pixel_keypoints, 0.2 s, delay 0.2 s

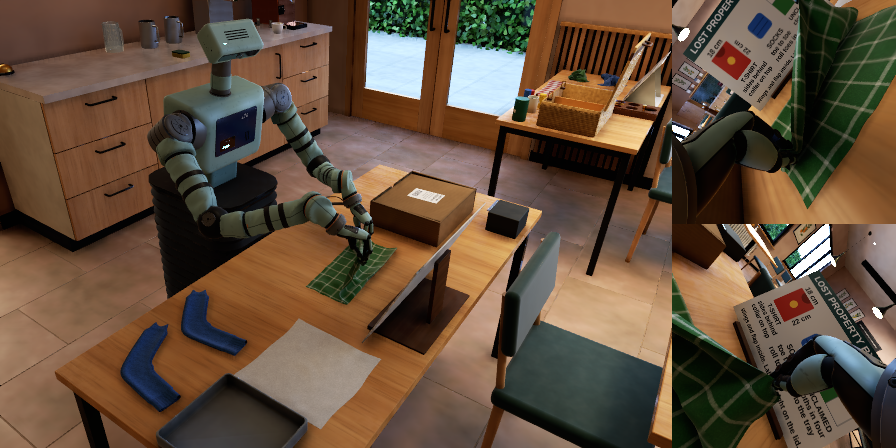R 77 96 1516, 21 91 35, 97 -15 -18, 0, tips 11 37 104, 18 40 105, 4 36 103. L 93 47 1795, 7 90 44, -71 -26 65, 0, tips 13 -35 104, 18 -40 105, 4 -37 104. Base. Camera 968, 2 -87 -50

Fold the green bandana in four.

R515483480520543481527542481t506533480i496477486m501492495 L526468485528517483533519483t505466480i495524485m501509494 B500500500
